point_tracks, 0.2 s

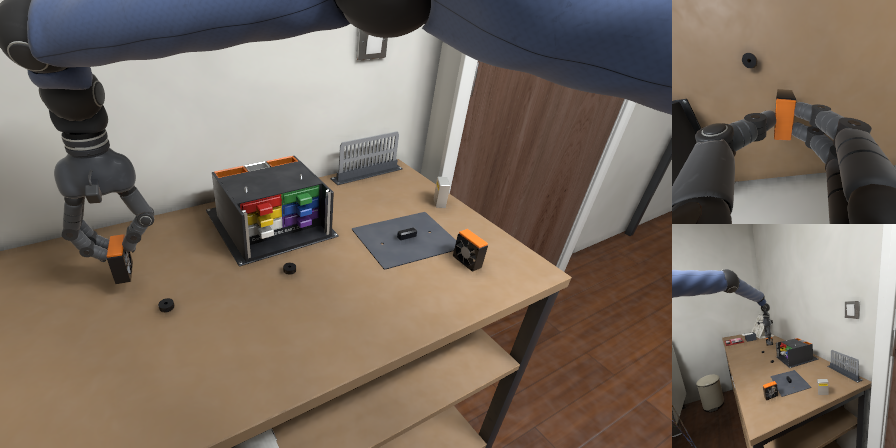R -381 34 776, -5 82 57, -95 14 -29, 18, tips 0 -20 176, 15 21 177, -15 20 178. Base. Camera 1388, 4 -83 -56
0: (97.2, 181.6, 0.708)
1: (126.5, 240.8, 0.781)
2: (102.4, 244.1, 0.770)
3: (0.000, -0.020, 0.176)
4: (0.015, 0.021, 0.177)
5: (-0.015, 0.020, 0.178)
base: (0.000, 0.000, 0.000)

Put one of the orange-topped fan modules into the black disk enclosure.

0: (105.7, 147.0, 0.702)
1: (129.8, 210.9, 0.772)
2: (115.1, 211.7, 0.767)
3: (0.000, 0.012, 0.159)
4: (0.015, -0.005, 0.166)
5: (-0.015, -0.009, 0.165)
